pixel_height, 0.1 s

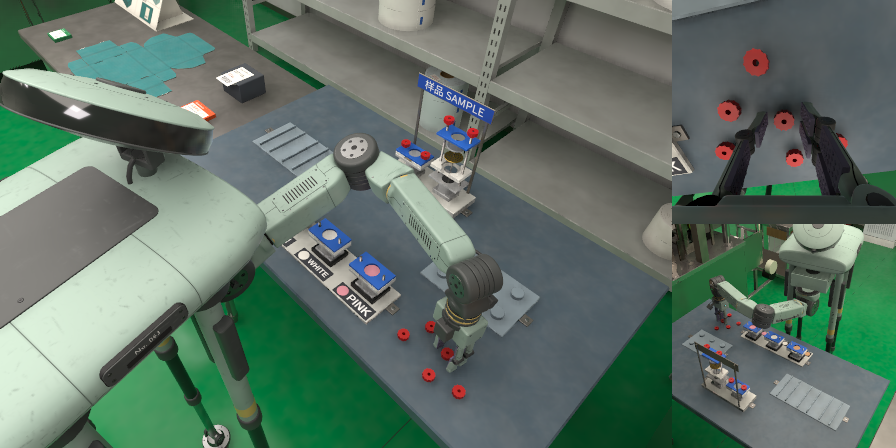R 227 876 465, 0 100 0, 53 0 -85, 41. Base. Camera 899, 0 73 68, 100 0 0

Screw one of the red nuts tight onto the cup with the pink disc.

R447351021
